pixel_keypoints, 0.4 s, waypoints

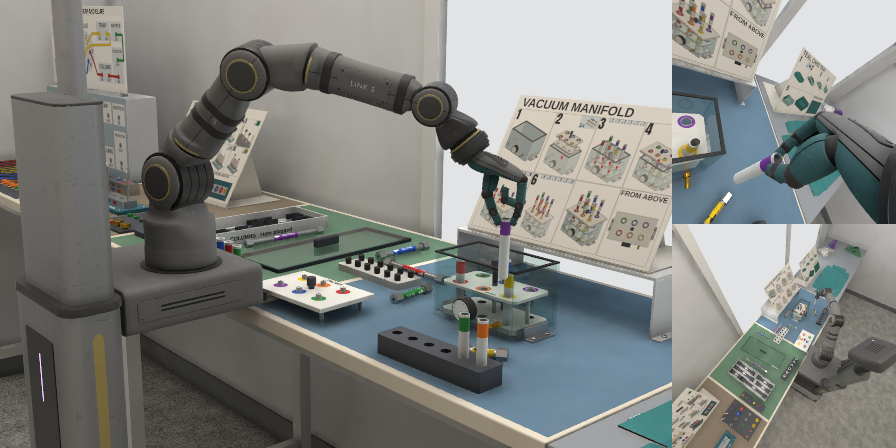R 272 -8 1449, 6 97 21, 97 -1 -25, 5, tips 13 26 104, 13 49 106, 5 38 53. Base. Camera 553, 0 -97 -23

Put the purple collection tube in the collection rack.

R693361566689467564700467563t501512496i502488495m500500500 B500500500
